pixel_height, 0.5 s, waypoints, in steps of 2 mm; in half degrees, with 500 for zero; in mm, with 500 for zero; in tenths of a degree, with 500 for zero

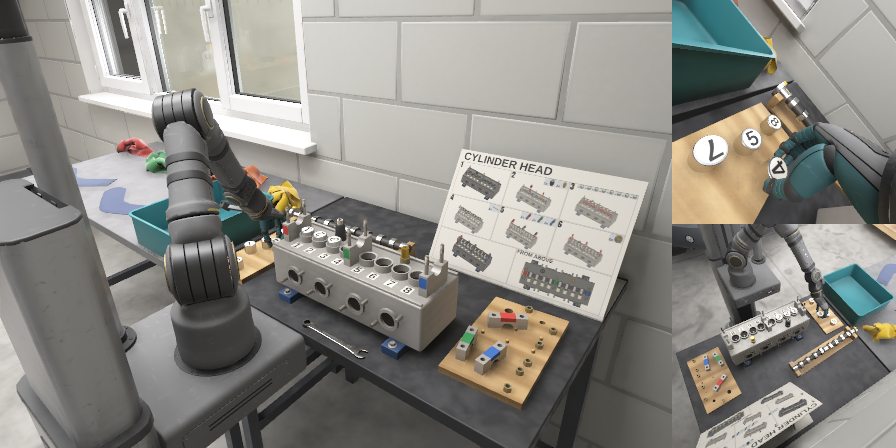R -193 596 1130, 0 100 0, 59 0 81, 26, tips 13 19 105, 20 58 105, 5 58 105. Base. Camera 1433, -2 44 90, 100 5 0

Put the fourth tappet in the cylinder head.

R270196483500500500485t502516496i499492498m500492497 B500500500
